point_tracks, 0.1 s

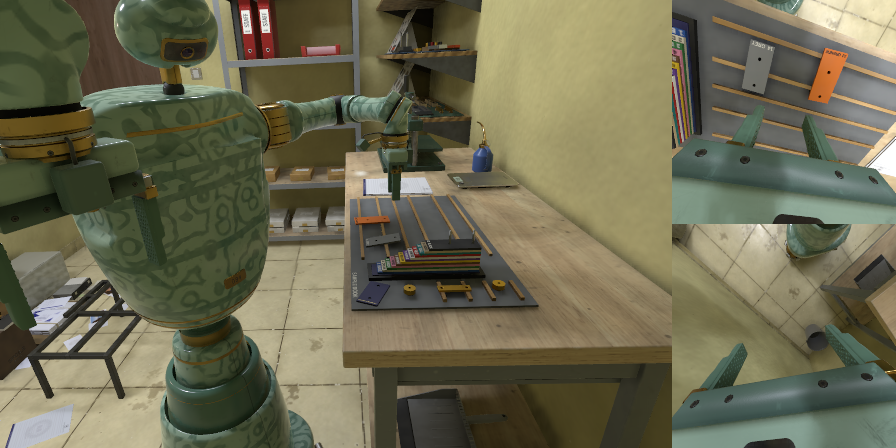R -223 51 362, 5 92 40, 56 -35 75, 110. L 153 -85 1025, 5 92 40, -3 -39 92, 54. Base. Camera 463, -5 -92 -40
0: (52.7, 150.6, 0.314)
1: (13.4, 314.7, 0.313)
2: (158.7, 249.8, 0.410)
10: (393.2, 145.6, 0.977)
11: (390.7, 186.5, 1.059)
12: (395.4, 195.4, 0.991)
base: (0.000, 0.000, 0.000)

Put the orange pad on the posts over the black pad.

0: (53.1, 150.6, 0.314)
1: (13.5, 314.8, 0.313)
2: (158.9, 250.0, 0.410)
10: (383.7, 154.5, 1.025)
11: (381.2, 192.6, 1.108)
12: (385.4, 201.8, 1.040)
